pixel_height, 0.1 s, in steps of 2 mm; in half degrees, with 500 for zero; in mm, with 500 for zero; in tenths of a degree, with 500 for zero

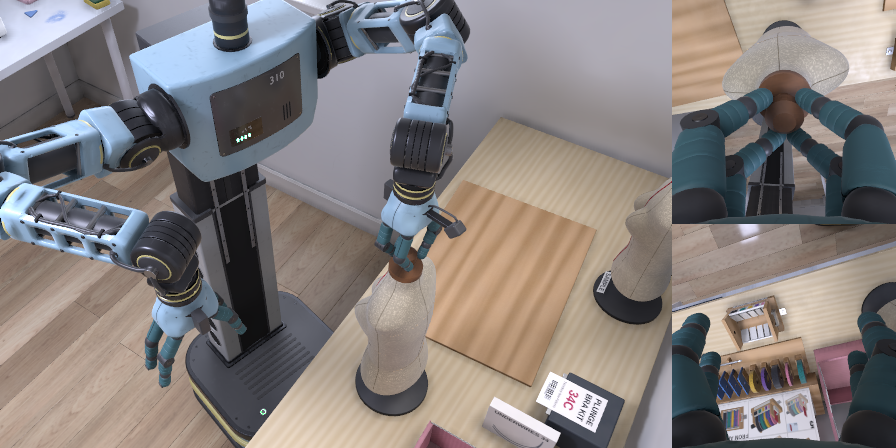R -208 811 504, 0 100 0, 75 0 66, 112, tips 19 -66 131, 19 66 131, -19 66 131, -19 -66 131. L 109 778 653, 0 100 0, -70 0 -71, 17, tips 19 16 131, 19 -17 131, -19 -6 131, -19 10 131. Base. Camera 1996, 0 74 68, 100 0 0

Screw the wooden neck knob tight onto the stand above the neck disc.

R195343592500500500500 L406251609500576501483t500482491i500526487m500519487r500474486 B500500500
